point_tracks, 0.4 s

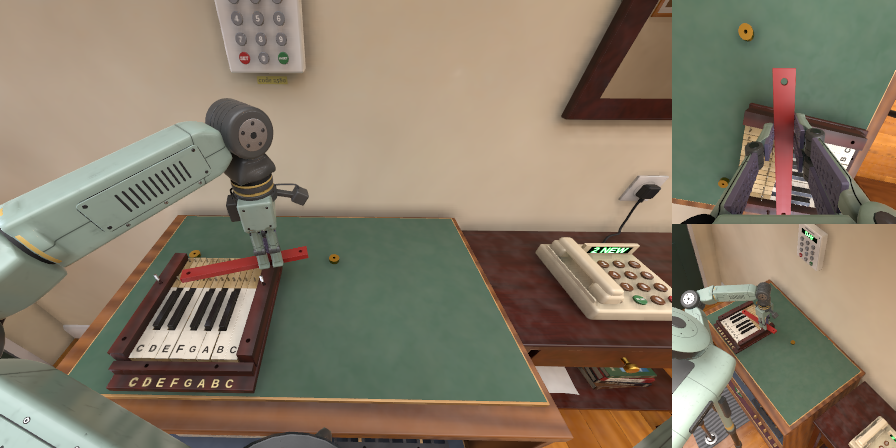R -130 58 513, 1 77 64, 22 62 -75, 23. Base. Camera 517, 0 -77 -64
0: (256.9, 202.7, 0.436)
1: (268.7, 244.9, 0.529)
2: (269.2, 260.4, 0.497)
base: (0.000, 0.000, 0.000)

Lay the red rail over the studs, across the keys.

0: (208.8, 211.3, 0.430)
1: (229.2, 257.0, 0.514)
2: (225.8, 264.7, 0.498)
